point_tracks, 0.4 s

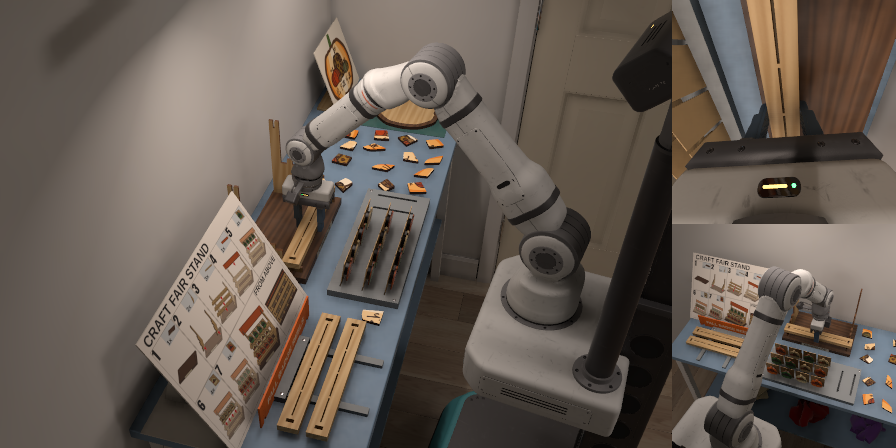R -61 -1 1815, 2 75 66, -96 -17 22, 41. Camera 2010, -1 -76 -65
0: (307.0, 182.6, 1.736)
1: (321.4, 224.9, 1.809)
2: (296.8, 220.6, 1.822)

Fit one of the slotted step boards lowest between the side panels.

0: (307.0, 185.1, 1.740)
1: (313.5, 225.9, 1.816)
2: (304.9, 224.4, 1.821)
